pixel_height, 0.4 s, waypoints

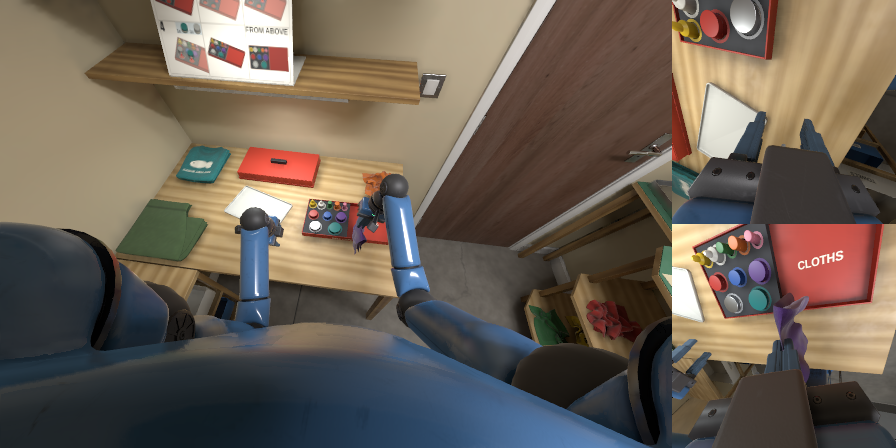R 91 692 407, -31 95 4, 94 31 -13, 3. L -226 765 392, 3 97 26, -13 26 -96, 51. Base. Camera 866, 0 86 51, 100 0 0

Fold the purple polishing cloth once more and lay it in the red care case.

R361223173500500500497 L276236101500500500500 B518500499
